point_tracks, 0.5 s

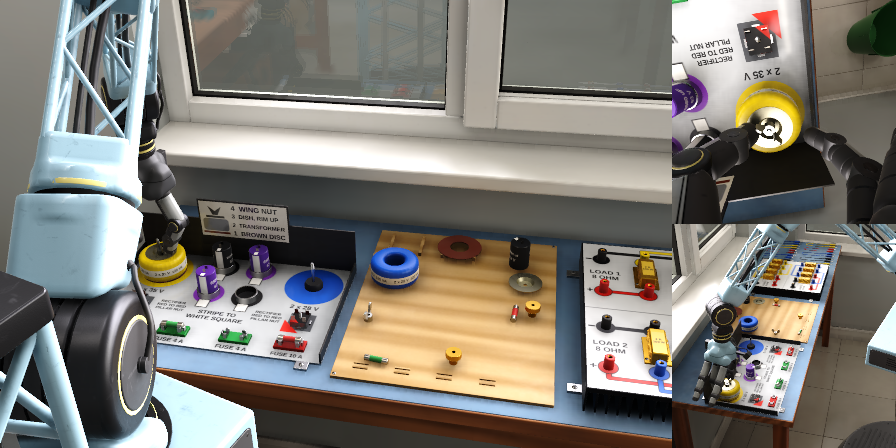R -340 24 1469, 0 84 55, -90 -24 36, 50, tips 0 -40 176, 30 122 159, 0 33 178, -30 123 159. Base. Camera 841, -4 -85 -52
0: (141.6, 179.7, 1.404)
1: (165.8, 240.9, 1.457)
2: (134.7, 231.7, 1.482)
3: (0.000, -0.040, 0.176)
4: (0.030, 0.122, 0.159)
5: (0.000, 0.033, 0.178)
6: (-0.030, 0.123, 0.159)
base: (0.000, 0.000, 0.000)

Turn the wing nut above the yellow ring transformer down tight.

0: (146.9, 181.6, 1.401)
1: (172.3, 241.5, 1.457)
2: (137.7, 237.2, 1.470)
3: (0.000, -0.037, 0.176)
4: (0.030, 0.125, 0.156)
6: (-0.030, 0.125, 0.156)
base: (-0.001, 0.000, 0.002)
